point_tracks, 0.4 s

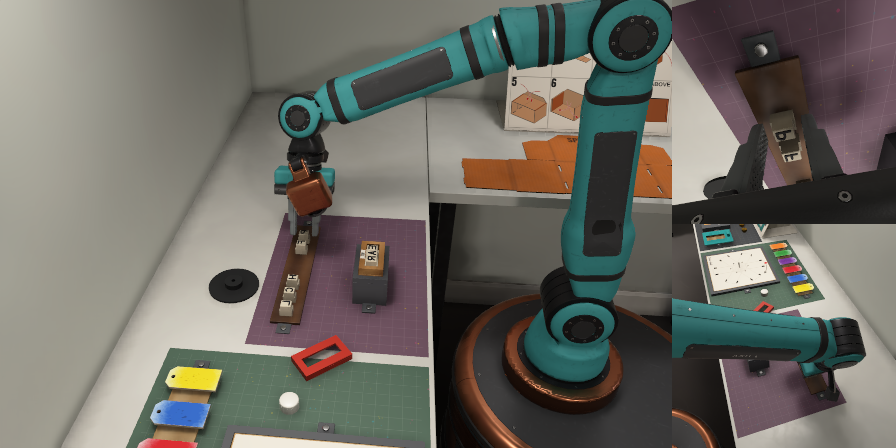R -62 9 1188, -3 95 31, 99 6 -10, 32. Camera 735, -1 -81 -58
0: (304.1, 168.3, 1.150)
1: (290.5, 226.8, 1.190)
2: (316.5, 228.4, 1.185)

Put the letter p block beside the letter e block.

0: (303.9, 166.1, 1.147)
1: (295.7, 225.2, 1.186)
2: (311.3, 226.1, 1.183)
